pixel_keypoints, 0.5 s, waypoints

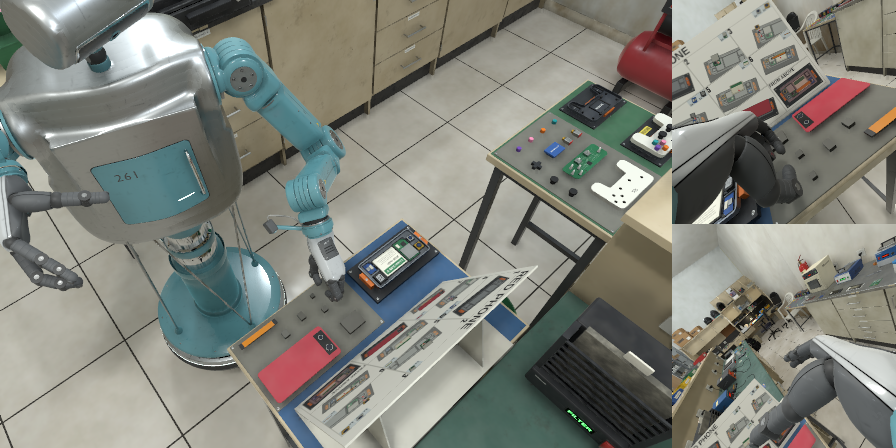R -332 16 618, 97 19 12, -13 90 -41, 96, tips 15 -12 123, 21 106 124, 4 106 125. L -25 144 1001, -9 70 71, -60 -61 52, 11, tips 17 -27 106, 18 -63 107, 7 -44 74. Base. Camera 930, -2 -59 -81

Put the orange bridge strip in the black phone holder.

R156491500 L423603467430640477436653479t500497500i500500500m499500500
